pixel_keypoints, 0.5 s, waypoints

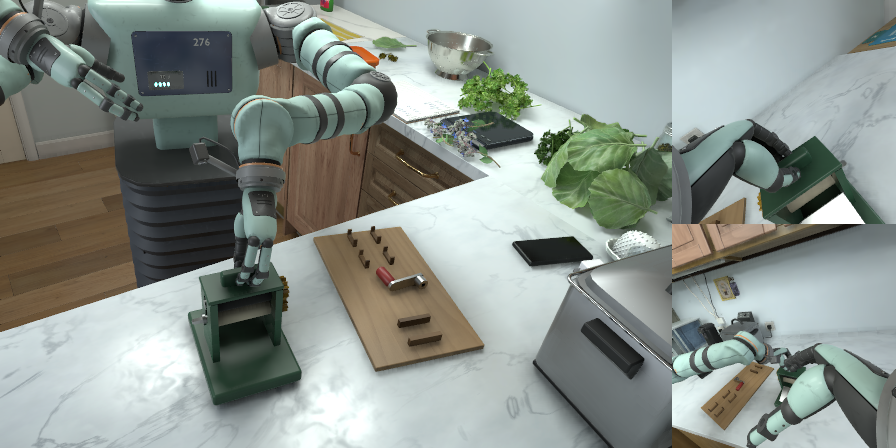R -285 -178 699, 64 27 72, 48 60 -64, 81, tips 13 -10 103, 18 89 104, 3 90 105. L -126 66 695, -32 86 39, -44 -50 75, 9, tips 13 -29 104, 18 -50 105, 3 -51 104. Base. Camera 621, 10 -81 -58

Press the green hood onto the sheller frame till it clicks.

R196232500282278500298326500 L430449495403561490408574500t500491497i500506499m500503499
